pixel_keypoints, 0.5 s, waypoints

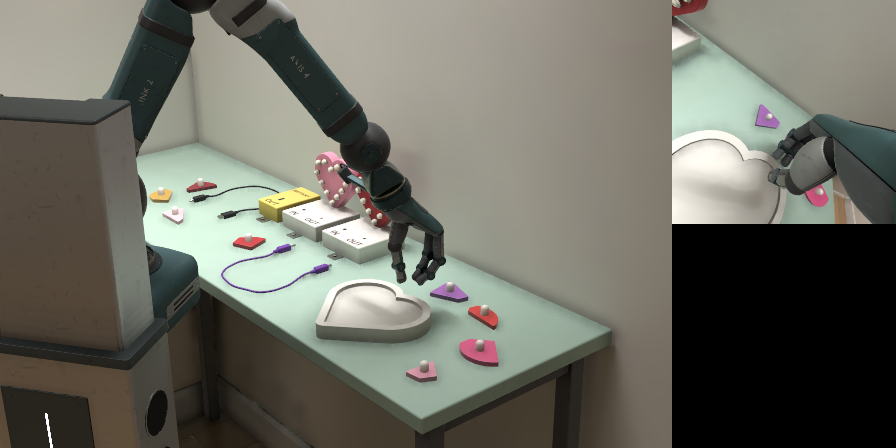R 120 81 1642, -12 96 25, 93 2 36, 14, tips 15 32 124, 24 61 125, 6 61 125. Base. Camera 775, -3 -93 -38

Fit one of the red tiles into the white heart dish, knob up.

R597467497577574499599574499t500499500i500501500m500501500 B500500500
